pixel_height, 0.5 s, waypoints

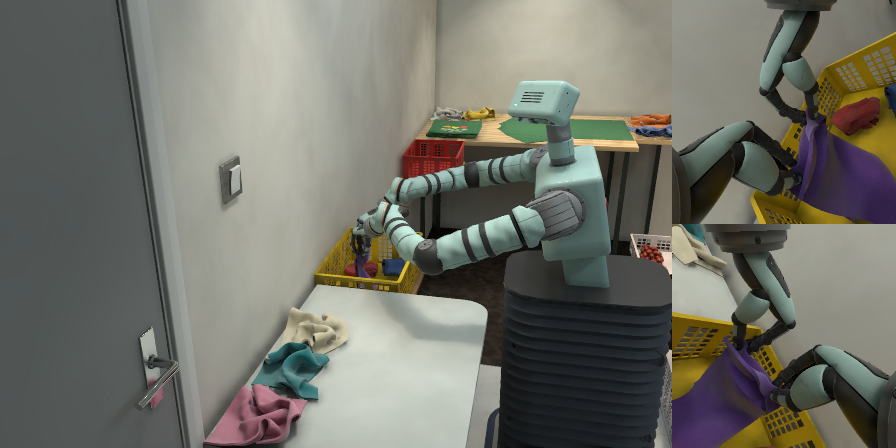R 65 806 1932, -18 98 -3, -97 -18 -17, 2, tips 13 34 104, 18 48 106, 3 50 105. L 46 815 1862, -13 98 14, 70 19 -69, 1, tips 14 -25 105, 18 -40 105, 3 -38 105. Base. Camera 997, -1 36 93, 100 3 0

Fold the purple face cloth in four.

R356246166500500505498t502520491i499485493m500494497 L351258157504500504499t502478492i497515493m501507496 B500500500
